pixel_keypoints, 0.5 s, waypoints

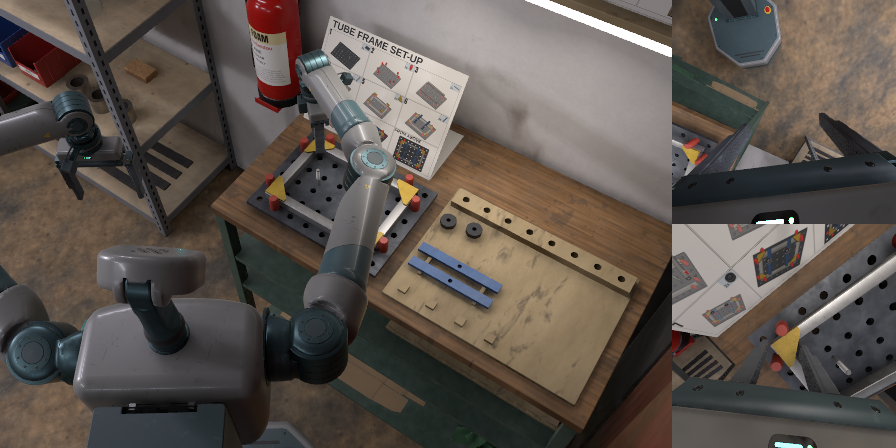R -48 -227 1889, 2 57 82, 17 81 -56, 58. L -514 -72 1605, 2 57 82, -100 3 1, 128. Base. Camera 1510, -2 -56 -82

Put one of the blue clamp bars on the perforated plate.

R507340453507375454509402458 L259401500243453500307450500 B500500500
